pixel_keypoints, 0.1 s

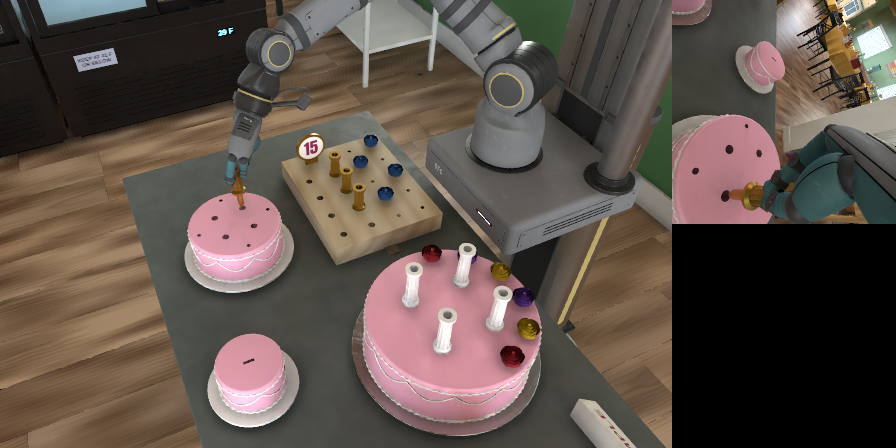R -167 -85 1004, -23 61 76, -27 71 -65, 3, tips 12 27 105, 18 35 103, 5 51 105. Base. Camera 1571, -2 -71 -70

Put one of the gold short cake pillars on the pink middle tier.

R412351501405421499401431502t500506498i501502501m500494498
